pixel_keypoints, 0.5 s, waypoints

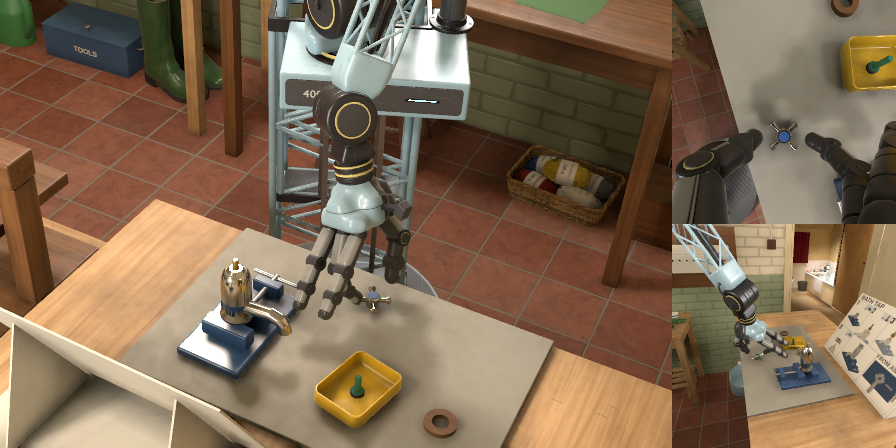R 59 91 1630, 16 91 37, -73 36 -57, 56, tips 0 -41 176, 30 125 157, 0 39 178, -30 124 157. Base. Camera 1144, 4 -78 -63

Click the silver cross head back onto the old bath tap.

R522496509545590504524607514t500516500i500500500m500484500r500500500 B500500500
